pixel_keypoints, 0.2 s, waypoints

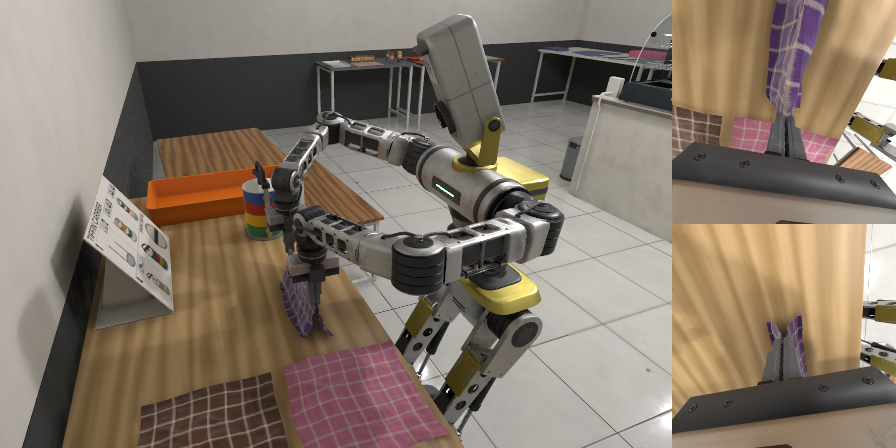R -132 68 1220, 0 88 48, 94 -16 29, 2. L -51 178 1018, 1 88 48, 94 -17 29, 2. Base. Camera 760, 0 -88 -48

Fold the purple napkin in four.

R444472486443529487449528485 L468541481473604481467606483 B500500500
